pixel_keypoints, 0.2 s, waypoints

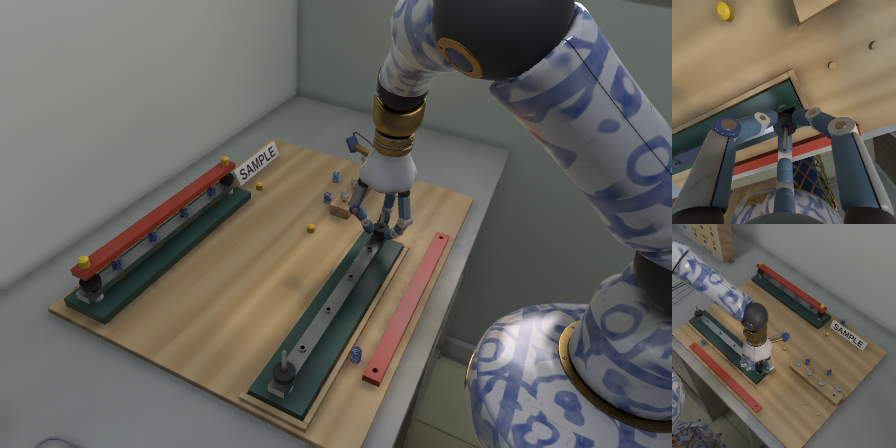R 75 3 820, -7 79 61, 99 -4 16, 22, tips 0 -17 146, 16 10 146, -17 12 146. Base. Camera 564, 6 -79 -61

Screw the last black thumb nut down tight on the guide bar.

R552409500536497508550503492t499509495i488494494m514490492
